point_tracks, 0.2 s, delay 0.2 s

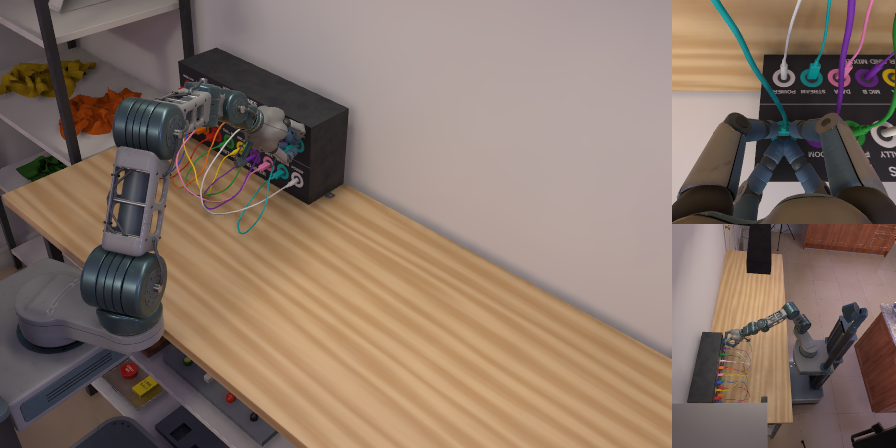R -110 -197 1614, 46 19 87, -20 -93 31, 11, tips 0 -21 156, 21 0 156, 0 9 151, -10 0 151. Base. Camera 1026, 5 -79 -62
0: (262.5, 126.2, 1.510)
1: (290.9, 147.6, 1.609)
2: (288.7, 136.2, 1.619)
3: (0.000, -0.021, 0.156)
4: (0.021, 0.000, 0.156)
5: (0.000, 0.009, 0.151)
6: (-0.010, 0.000, 0.151)
base: (0.000, 0.000, 0.000)

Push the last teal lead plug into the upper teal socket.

0: (264.9, 125.3, 1.514)
1: (292.8, 144.6, 1.615)
2: (291.3, 137.2, 1.621)
3: (0.000, 0.007, 0.138)
4: (-0.021, -0.001, 0.124)
5: (0.000, -0.018, 0.127)
6: (0.019, 0.000, 0.128)
